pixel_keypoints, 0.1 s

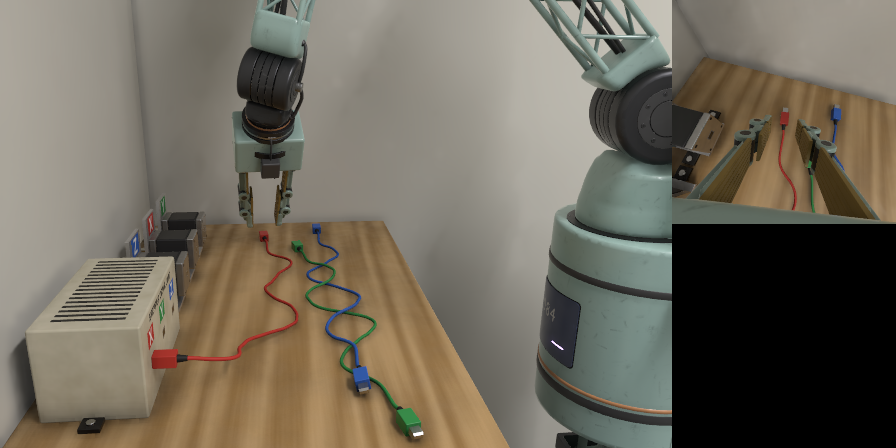R -146 -22 1213, -12 62 78, 98 -6 20, 45. Base. Camera 413, 0 -95 -30

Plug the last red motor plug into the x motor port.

R430425504416486505440484503 B500500500
